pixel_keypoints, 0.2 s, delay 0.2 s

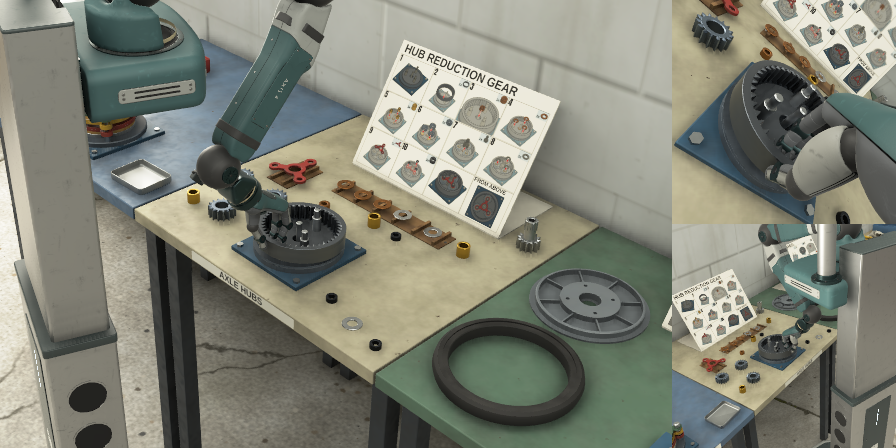R -131 36 1853, -4 84 53, 78 -30 55, 7, tips 15 39 123, 20 59 126, 9 63 126. Base. Camera 1084, 3 -84 -54

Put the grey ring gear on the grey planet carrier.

R430451500426534502434529500t509547465i498462477m497480490 B500500500
